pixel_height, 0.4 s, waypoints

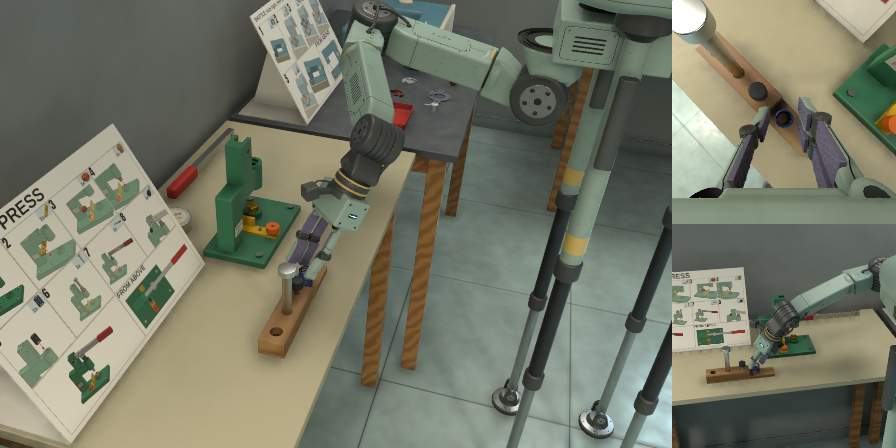R -20 726 934, -44 86 -24, -48 0 88, 35. Base. Camera 788, 2 57 82, 100 -4 0

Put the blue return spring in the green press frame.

R306268047500500499500 B500500500
